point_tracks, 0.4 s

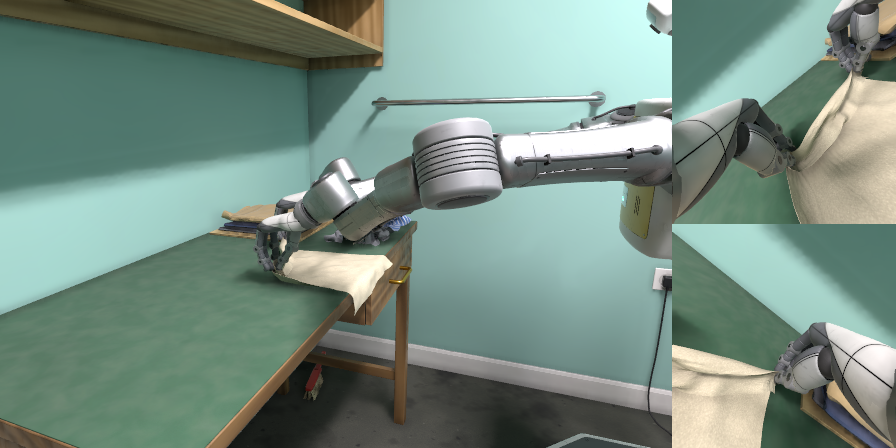R -138 33 1209, -24 92 32, -92 -32 23, 0, tips 18 47 134, 24 60 134, 7 54 136, -11 52 131. L -139 87 994, -22 91 35, 87 34 -35, 0, tips 16 -38 134, 25 -51 135, 6 -50 135, -11 -52 131. Base. Camera 1171, -1 -97 -25
0: (293.5, 193.9, 1.170)
1: (287.6, 236.4, 1.206)
2: (281.1, 234.0, 1.211)
3: (0.018, 0.047, 0.134)
4: (0.024, 0.060, 0.134)
5: (0.007, 0.054, 0.136)
6: (-0.011, 0.052, 0.131)
10: (282.8, 212.8, 0.952)
11: (276.9, 263.5, 0.991)
12: (269.6, 260.2, 0.998)
13: (0.016, -0.038, 0.134)
14: (0.025, -0.051, 0.135)
15: (0.006, -0.050, 0.135)
16: (-0.011, -0.052, 0.131)
base: (0.000, 0.000, 0.000)

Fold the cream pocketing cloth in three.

0: (291.8, 194.7, 1.174)
1: (284.5, 236.6, 1.211)
2: (278.0, 234.0, 1.215)
3: (0.024, 0.089, 0.109)
4: (0.021, 0.040, 0.124)
5: (0.005, 0.039, 0.128)
10: (280.2, 213.5, 0.955)
11: (273.1, 263.8, 0.994)
12: (265.9, 260.2, 1.001)
13: (0.022, -0.082, 0.110)
14: (0.017, -0.028, 0.122)
15: (0.005, -0.038, 0.127)
